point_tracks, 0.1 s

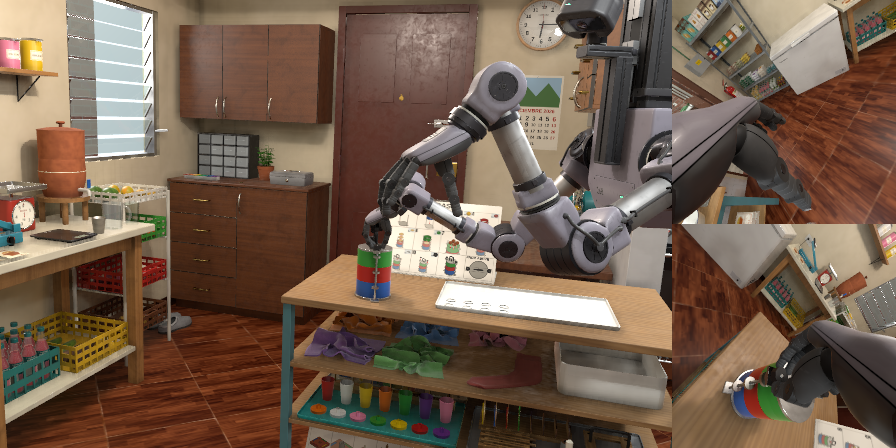R 129 63 1881, 4 92 40, -94 -10 31, 18, tips 14 30 124, 22 64 126, 5 63 125, -12 41 58, -27 38 53. L 139 -26 983, -4 98 18, 100 4 1, 96, tips 15 12 123, 26 -105 124, 5 -106 125, -16 -106 122, -40 -102 103. Base. Camera 1357, 4 -98 -18
0: (376.0, 207.6, 1.833)
1: (382.4, 243.9, 1.875)
2: (370.5, 242.6, 1.887)
3: (0.014, 0.030, 0.124)
4: (0.022, 0.064, 0.126)
5: (0.005, 0.063, 0.125)
6: (-0.012, 0.041, 0.058)
7: (-0.027, 0.038, 0.053)
10: (425.1, 132.7, 0.961)
11: (455.8, 208.6, 0.983)
12: (384.6, 205.8, 0.982)
13: (0.015, 0.012, 0.123)
14: (0.026, -0.105, 0.124)
15: (0.005, -0.106, 0.125)
16: (-0.016, -0.106, 0.122)
17: (-0.040, -0.102, 0.103)
base: (0.000, 0.000, 0.000)

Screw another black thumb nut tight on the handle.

0: (371.9, 207.1, 1.838)
1: (379.2, 243.7, 1.873)
2: (373.3, 242.5, 1.889)
3: (0.017, 0.049, 0.118)
4: (0.021, 0.051, 0.122)
5: (0.005, 0.054, 0.121)
6: (-0.011, 0.041, 0.057)
7: (-0.027, 0.039, 0.052)
10: (425.1, 132.7, 0.961)
11: (455.7, 208.6, 0.983)
12: (384.6, 205.8, 0.982)
